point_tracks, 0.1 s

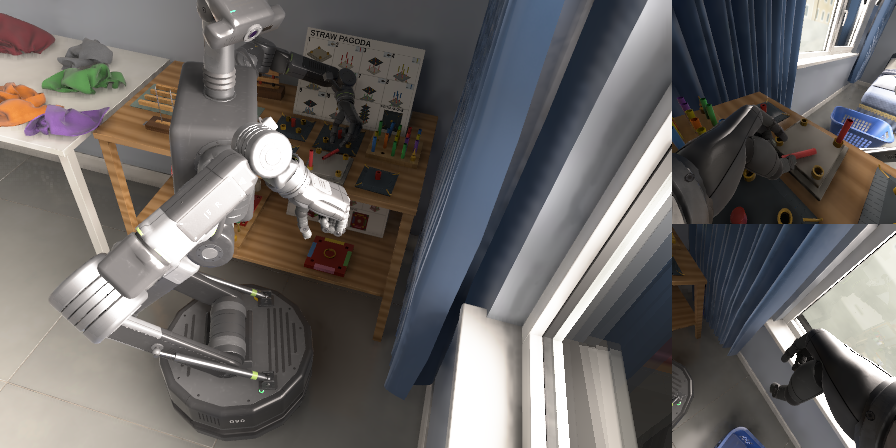R -24 11 884, -8 71 70, 98 -9 20, 23, tips 15 20 125, 15 73 125, 7 44 74, -10 40 66, -22 39 59. L 7 -269 1611, -45 89 5, -72 -39 57, 14, tips 15 -27 124, 15 -67 125, 6 -44 74, -10 -40 66, -21 -39 60. Base. Camera 1757, 8 -71 -70
0: (325.6, 177.1, 0.800)
1: (309.4, 230.3, 0.880)
2: (333.2, 228.1, 0.888)
3: (0.015, 0.020, 0.125)
4: (0.015, 0.073, 0.125)
5: (0.007, 0.044, 0.074)
6: (-0.010, 0.040, 0.066)
7: (-0.022, 0.039, 0.059)
10: (353.5, 107.2, 1.604)
11: (333.3, 139.0, 1.620)
12: (340.8, 142.1, 1.601)
13: (0.015, -0.027, 0.124)
14: (0.015, -0.067, 0.125)
15: (0.006, -0.044, 0.074)
16: (-0.010, -0.040, 0.066)
17: (-0.021, -0.039, 0.060)
base: (0.000, 0.000, 0.000)

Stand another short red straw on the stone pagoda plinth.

0: (325.9, 177.2, 0.801)
1: (309.7, 230.3, 0.880)
2: (333.4, 228.1, 0.889)
4: (0.015, 0.074, 0.125)
7: (-0.021, 0.039, 0.059)
10: (353.0, 112.2, 1.617)
11: (333.4, 143.8, 1.632)
12: (339.9, 146.6, 1.615)
13: (0.015, -0.028, 0.124)
14: (0.015, -0.065, 0.125)
15: (0.006, -0.044, 0.073)
16: (-0.010, -0.040, 0.065)
17: (-0.021, -0.038, 0.060)
